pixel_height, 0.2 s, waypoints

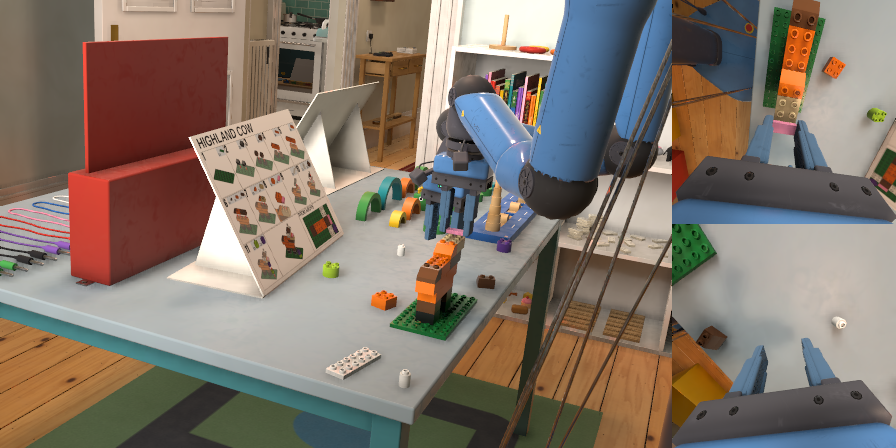R 247 458 1500, 0 100 0, -74 0 67, 49. L 238 379 1312, 0 100 0, -91 0 42, 31. Base. Camera 520, 2 29 96, 100 -7 0

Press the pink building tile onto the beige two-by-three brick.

R442236063 L455227138500500500469 B500500500
